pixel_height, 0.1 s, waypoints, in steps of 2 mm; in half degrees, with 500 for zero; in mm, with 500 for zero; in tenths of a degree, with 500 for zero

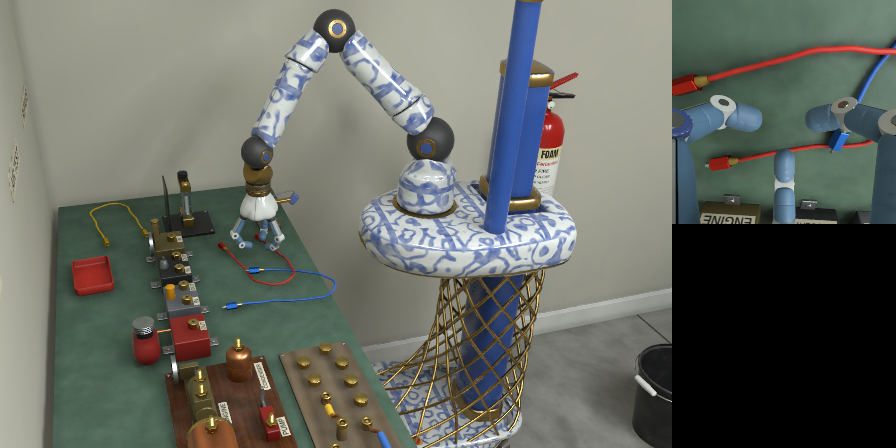R -165 893 1502, 0 100 1, -12 1 -99, 38, tips 0 -27 133, 23 13 133, -23 14 133. Base. Camera 1750, 1 48 88, 100 -2 0

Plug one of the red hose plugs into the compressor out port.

R258236432500527500500t500500500i500500500m500500500 B501500500
